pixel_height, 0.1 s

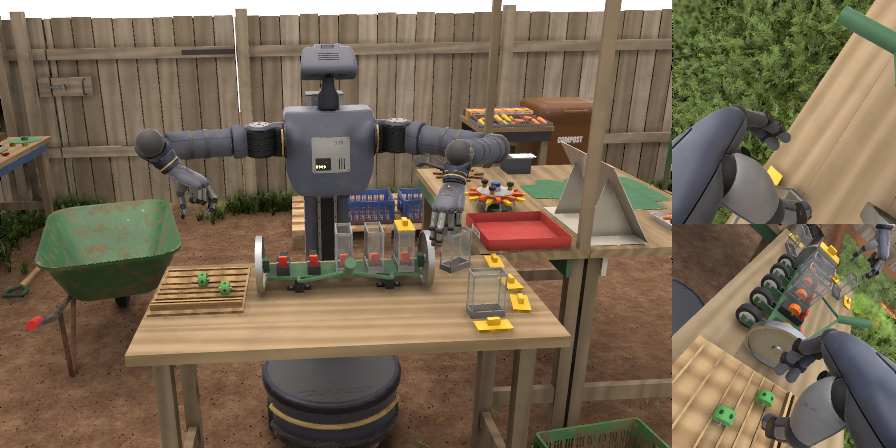R -388 525 1639, 0 100 0, 100 0 7, 42, tips 15 18 124, 24 75 125, 6 75 125, -10 40 66, -21 39 60. L 263 561 1516, 0 100 1, 39 -1 92, 65, tips 15 -7 124, 24 -87 126, 6 -87 125, -10 -40 66, -21 -40 59. Base. Camera 750, 0 33 94, 100 1 0

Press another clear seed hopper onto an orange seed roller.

R196210225500500500499t500499500i500500500m500500500r500500500l500500499 L455239182500481500500t500500500i500500500m500500500r500500500l500500500 B500500500
